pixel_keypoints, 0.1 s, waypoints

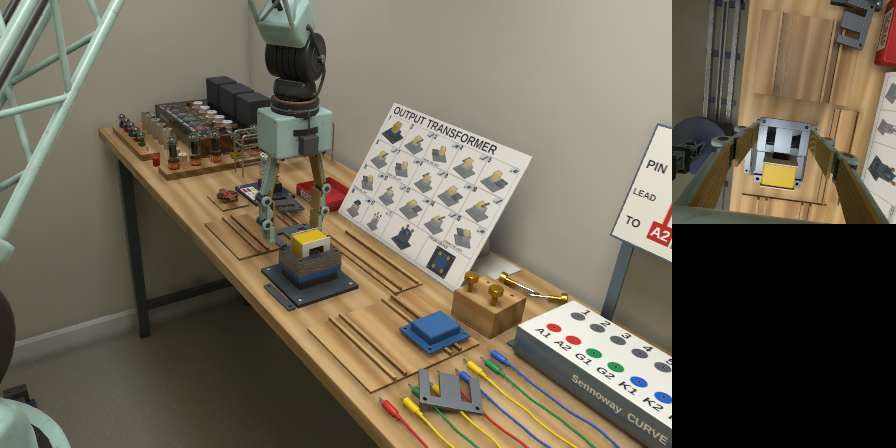R -87 4 1201, -5 89 45, 83 -21 52, 95. Camera 639, 5 -89 -45

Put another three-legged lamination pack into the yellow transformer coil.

R462422492437514494483496491
